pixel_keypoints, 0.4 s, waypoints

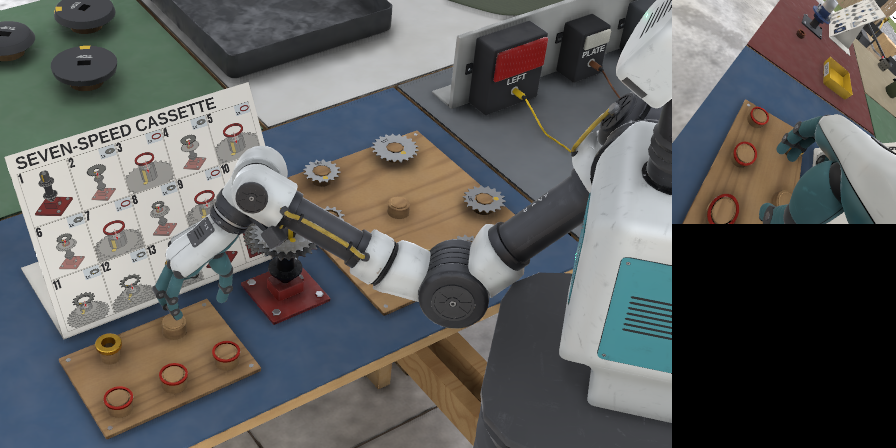R -203 114 1654, -4 76 65, -91 24 -34, 56, tips 15 12 124, 24 82 125, 6 82 125, -10 40 66, -21 39 60. Base. Camera 1296, 3 -76 -65

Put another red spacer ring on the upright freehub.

R333608507359676512316714501t500500500i500500500m500501500r500500500l500500499 B500500500
